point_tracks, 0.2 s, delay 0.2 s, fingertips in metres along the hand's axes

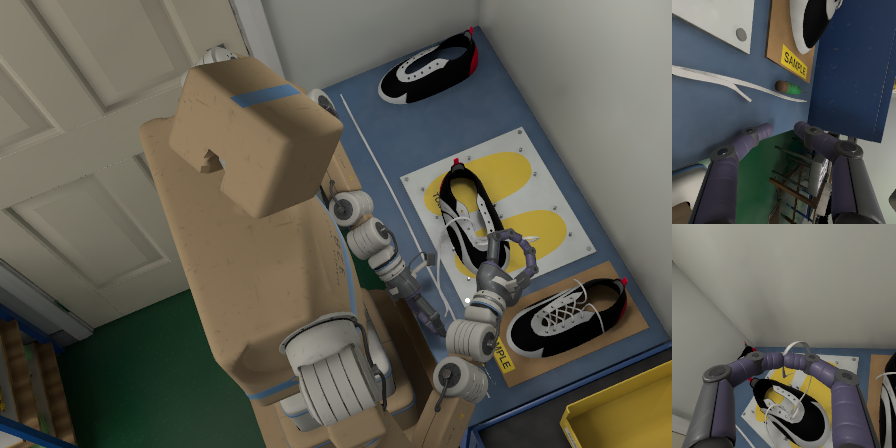R 341 23 1502, 48 -74 48, 74 63 23, 0, tips 0 -7 130, 0 6 131. L 206 214 1668, 60 79 15, 23 1 -97, 23, tips 0 20 146, 0 -20 147. Base. Camera 1660, -12 -41 -90
0: (496.2, 286.7, 1.445)
1: (517.4, 232.4, 1.500)
2: (525.0, 239.2, 1.504)
3 thumb: (0.000, -0.007, 0.130)
4 index: (0.000, 0.006, 0.131)
10: (401.6, 282.6, 1.650)
11: (440.0, 329.8, 1.647)
12: (432.6, 327.0, 1.689)
13 thumb: (0.000, 0.020, 0.146)
14 index: (0.000, -0.020, 0.147)
base: (0.000, 0.000, 0.000)

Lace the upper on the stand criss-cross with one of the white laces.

0: (496.2, 286.6, 1.445)
1: (517.4, 232.3, 1.500)
2: (524.9, 239.1, 1.505)
3 thumb: (0.000, -0.002, 0.127)
4 index: (0.000, -0.003, 0.125)
10: (397.6, 279.8, 1.635)
11: (436.3, 327.5, 1.632)
12: (428.9, 324.7, 1.673)
13 thumb: (0.000, 0.019, 0.146)
